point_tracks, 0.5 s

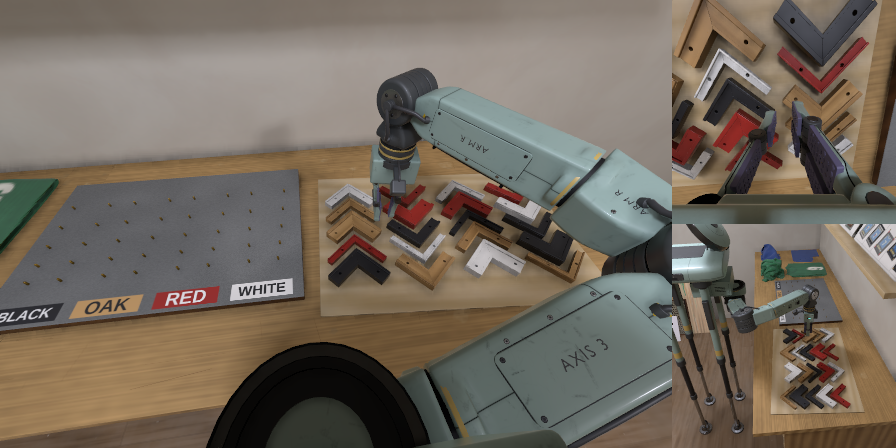R 108 -34 592, 0 65 76, -100 -4 4, 19. Base. Head -8 50. Camera 523, 0 -64 -77
0: (392.4, 163.9, 0.500)
1: (392.4, 208.2, 0.591)
2: (374.6, 207.5, 0.592)
base: (0.000, 0.000, 0.000)
head: (-0.141, 0.872)

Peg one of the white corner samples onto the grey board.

0: (457.7, 180.6, 0.494)
1: (446.8, 226.6, 0.578)
2: (429.9, 218.2, 0.594)
head: (-0.139, 0.871)
